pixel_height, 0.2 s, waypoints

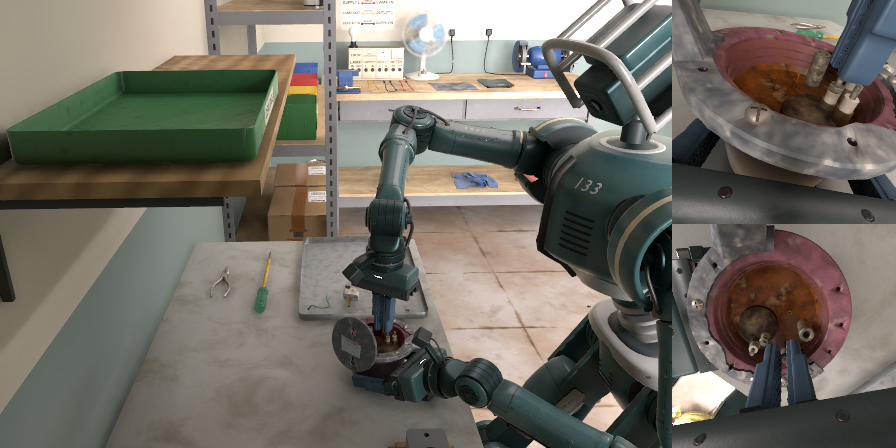R 82 606 955, -1 100 -1, -85 0 53, 7. L 71 679 927, -73 29 61, 64 -2 77, 99. Base. Camera 703, 0 39 92, 100 1 0

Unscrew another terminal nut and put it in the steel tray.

R383322098501453500493 L376365024500500500490
